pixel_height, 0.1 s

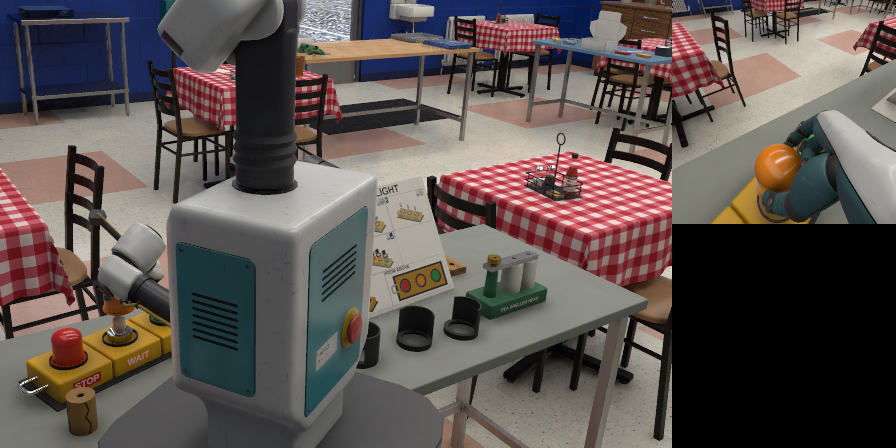R -407 688 1347, -54 82 18, 32 0 95, 33, tips 15 14 124, 15 80 125, 6 45 63, -10 43 56, -22 42 51. Base. Camera 854, 2 37 93, 100 -4 0

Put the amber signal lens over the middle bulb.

R118299138500499501484t501518497i502483497m500500500r500500500l500500500 B500500500
